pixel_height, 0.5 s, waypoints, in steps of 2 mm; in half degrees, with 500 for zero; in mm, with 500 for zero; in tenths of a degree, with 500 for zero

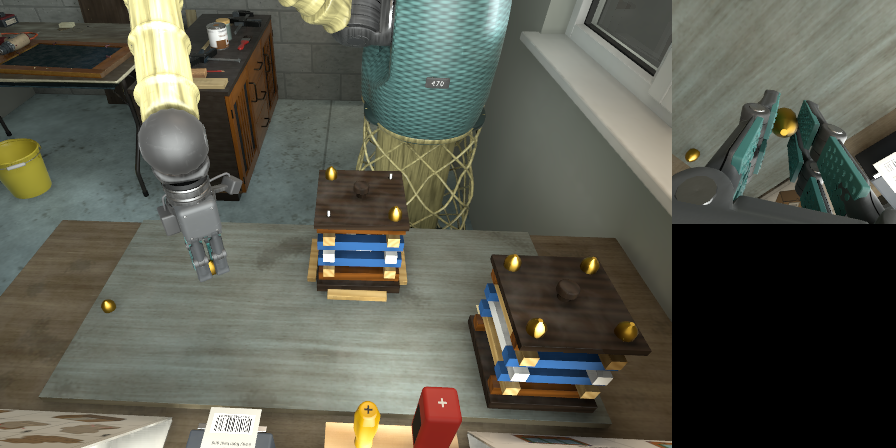R -213 516 478, 0 100 -1, 50 -1 -86, 20. Base. Camera 1514, 0 67 74, 100 0 0

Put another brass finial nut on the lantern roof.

R297205531501477500480 B500500500
